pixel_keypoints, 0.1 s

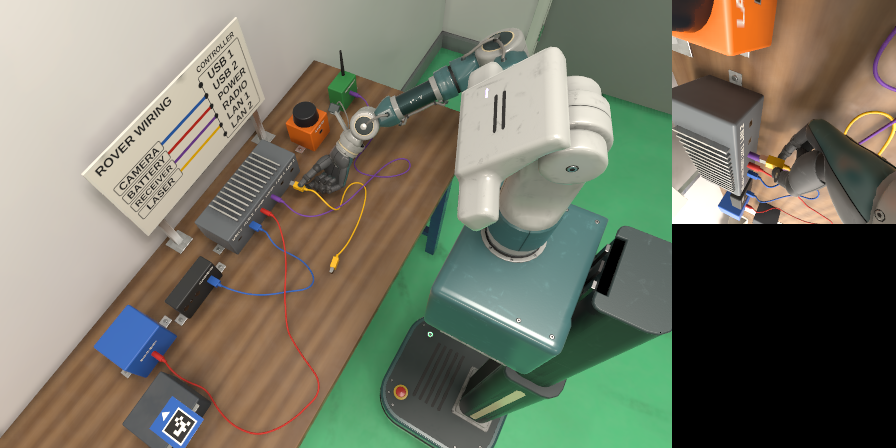R -80 -95 1110, -81 58 -14, 13 40 91, 3, tips 16 33 124, 16 58 125, 7 45 63, -10 43 56, -22 41 51. Base. Camera 1804, -11 -47 -88

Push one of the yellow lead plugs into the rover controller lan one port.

R506411509467442511467447504t502510498i502490497m500500500r500500500l501499501
